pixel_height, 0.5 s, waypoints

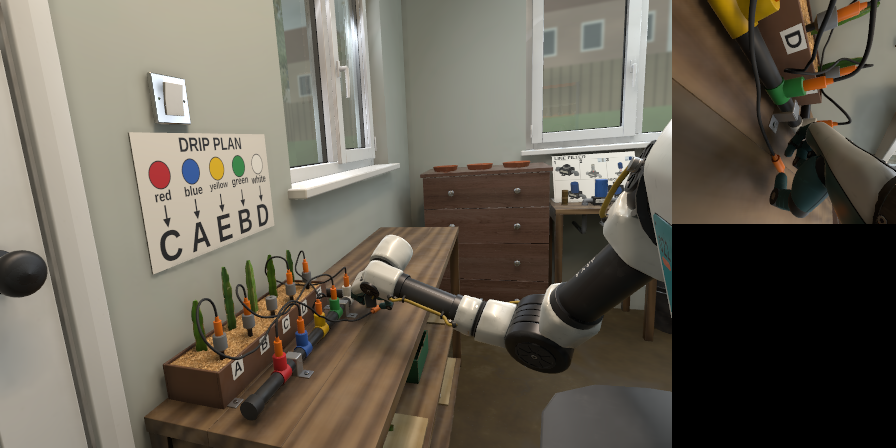R 72 395 955, 33 82 47, -81 0 58, 14, tips 17 27 106, 17 67 108, 6 44 74, -10 40 66, -21 39 59. Base. Camera 409, -1 18 98, 100 8 0

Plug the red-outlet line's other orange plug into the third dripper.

R376310000500501500498t500502500i500497500m500500500r500500500l500500499 B500500500
